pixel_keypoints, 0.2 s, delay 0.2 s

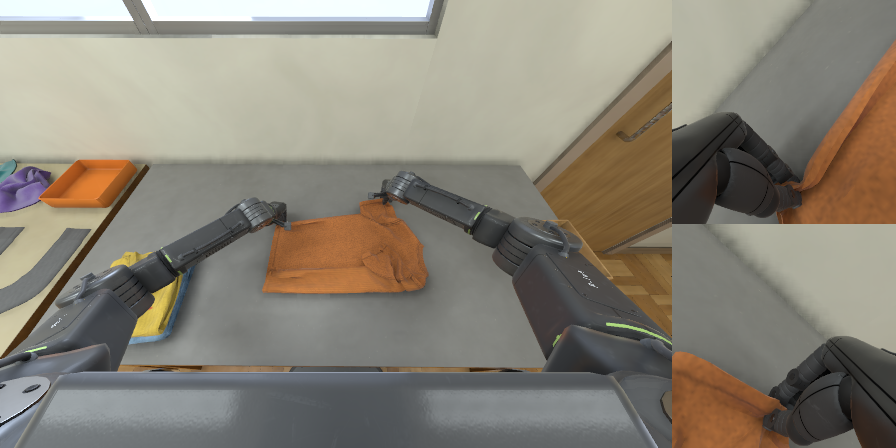R 169 -84 786, 0 53 85, 5 -85 53, 0, tips 13 31 105, 21 40 105, 4 41 106, -11 39 102, -23 40 91. L -176 -5 753, 1 54 84, -15 83 -54, 0, tips 9 -31 105, 15 -42 105, 3 -42 106, -11 -38 103, -23 -40 92. Base. Head 0 54. Camera 1405, 0 -58 -82

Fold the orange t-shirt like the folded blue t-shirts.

R554423507547463507548456506t502520492i496491496m500494497r500500500l500500500 L439464504446501503448494503t505477491i502513495m501507496r500500500l500500500 B500500500
